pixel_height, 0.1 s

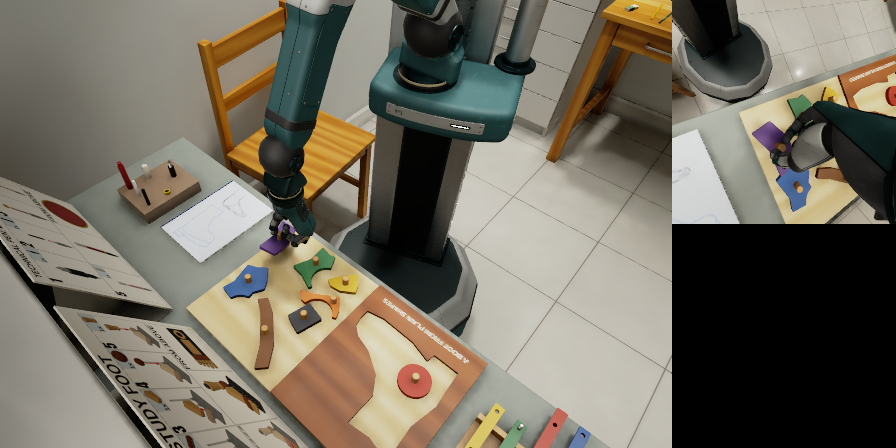R -118 738 620, -58 80 17, 77 60 -23, 0, tips 17 39 123, 18 61 108, 6 43 74. Base. Camera 814, 0 75 66, 100 0 0

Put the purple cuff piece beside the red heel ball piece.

R279235075500498500500t500503499i500498499m500500500 B500500500
